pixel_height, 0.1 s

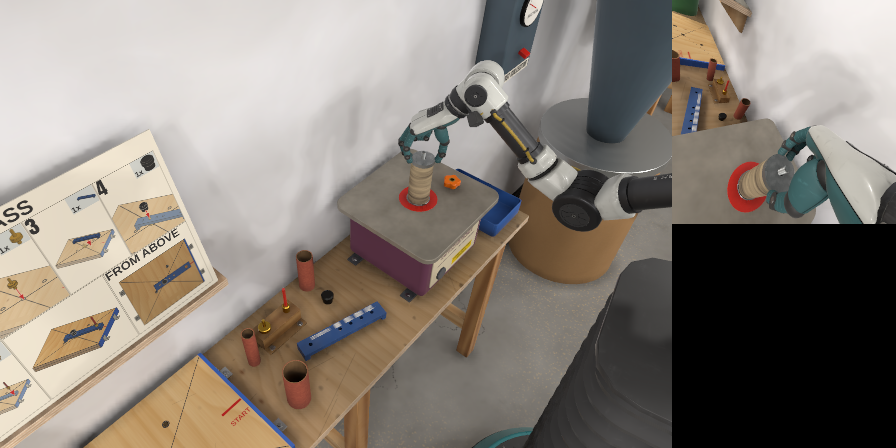R 186 777 972, -1 100 0, -99 -1 13, 49, tips 15 14 124, 24 78 126, 6 78 125, -10 40 65, -21 39 59. Base. Camera 1099, -2 72 70, 100 2 0

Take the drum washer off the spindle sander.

R423155323500500500484t502518497i499491499m500491498r500500497l501500498 B500500500
